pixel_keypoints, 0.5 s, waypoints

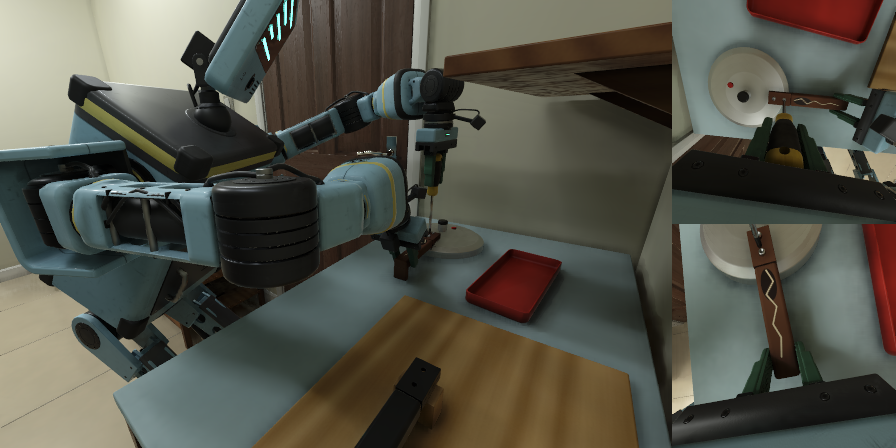R 158 79 682, 32 70 64, 78 18 -59, 32. L 238 -107 731, 3 94 35, -72 26 -65, 33. Base. Camera 349, -3 -94 -33

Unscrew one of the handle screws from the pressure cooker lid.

R557495500564549487571551514 L600356500591433529600433472 B500500500
